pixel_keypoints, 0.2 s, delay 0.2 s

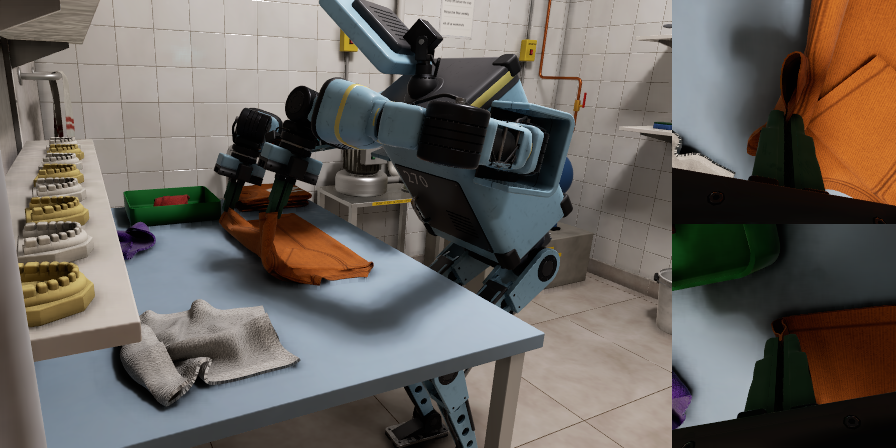R -265 -42 1247, -32 94 13, 83 22 51, 2. L -120 -25 988, -34 94 11, 83 24 51, 3. Base. Camera 1129, 3 -96 -28

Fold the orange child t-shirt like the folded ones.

R419408513397472509403475506 L486401530467486526456479523 B500500500
